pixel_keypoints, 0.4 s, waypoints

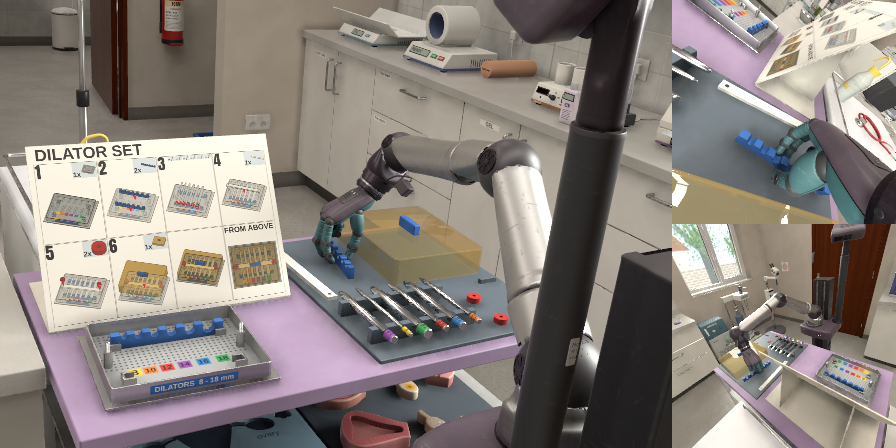R 6 62 1646, -8 93 37, -95 4 -32, 21, tips 14 29 125, 24 65 125, 7 65 125, -10 40 66, -21 39 59. Base. Camera 679, 8 -93 -36

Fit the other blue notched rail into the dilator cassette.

R507460500508545499494546501t501507500i500494500m500495500r500500499l500500499 B499499500
